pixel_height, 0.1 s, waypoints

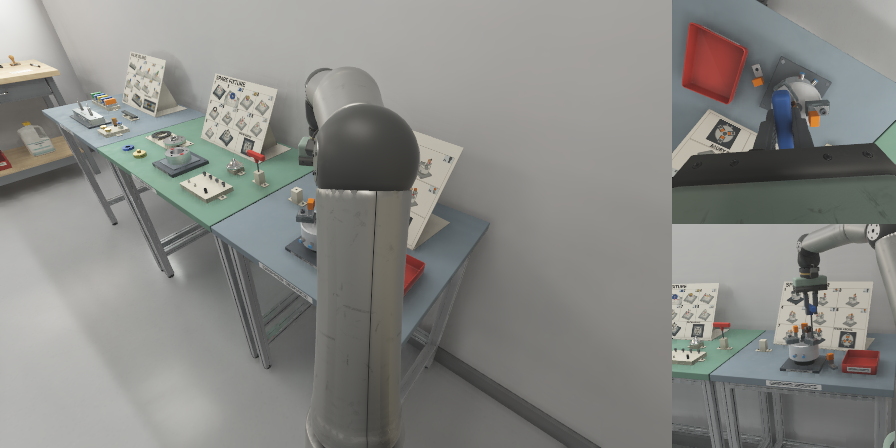R -21 390 629, 0 100 0, -99 0 15, 17. Camera 607, 0 61 79, 100 0 0

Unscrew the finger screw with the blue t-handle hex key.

R326191215500471500491
